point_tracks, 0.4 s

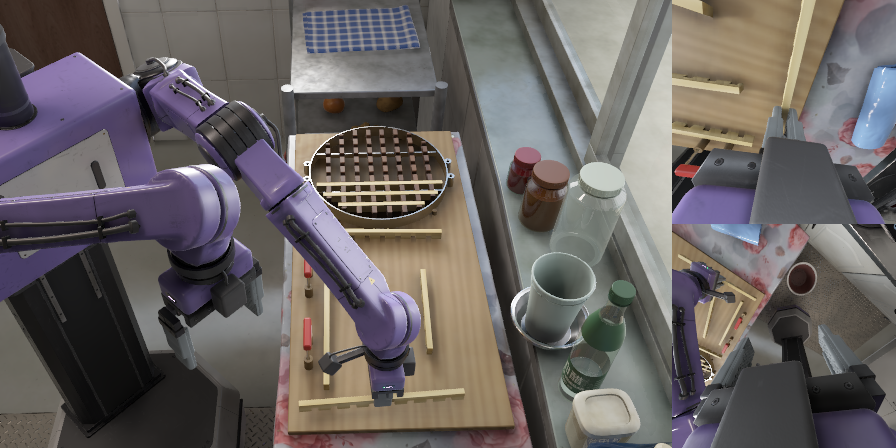R -140 126 823, 1 69 73, -69 53 -49, 94. L 76 282 1126, 1 69 72, 8 72 -69, 9. Base. Camera 1074, -1 -69 -73
0: (204.0, 263.4, 0.736)
1: (254.1, 299.7, 0.852)
2: (181.0, 357.3, 0.795)
10: (384.0, 353.6, 1.039)
11: (382.2, 401.9, 1.116)
12: (380.0, 386.4, 1.135)
base: (0.000, 0.000, 0.000)

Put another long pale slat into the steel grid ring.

0: (203.5, 262.8, 0.736)
1: (253.7, 299.2, 0.852)
2: (180.7, 356.8, 0.795)
10: (384.3, 293.2, 1.047)
11: (382.2, 342.7, 1.127)
12: (380.8, 332.6, 1.141)
